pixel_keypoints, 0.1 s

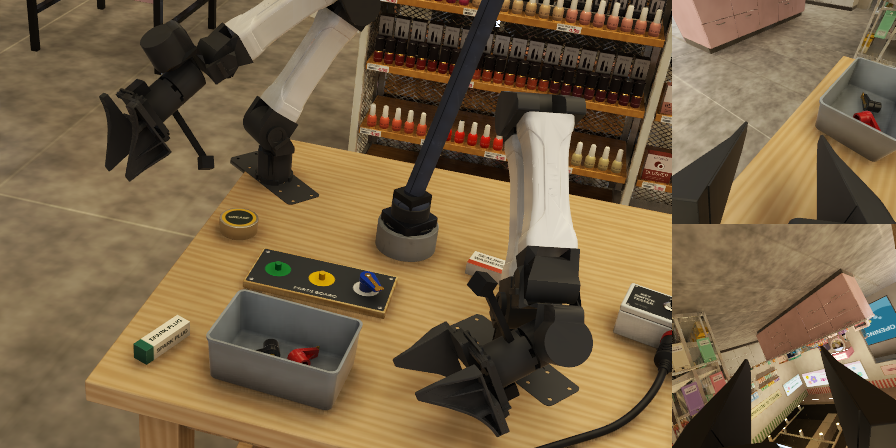R -343 -88 1500, -67 68 -30, 59 25 -77, 75. L 93 183 1130, -89 44 -10, -28 -37 88, 75. Camera 828, 9 -85 -52

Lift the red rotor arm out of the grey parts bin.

L662657500565700493587749507
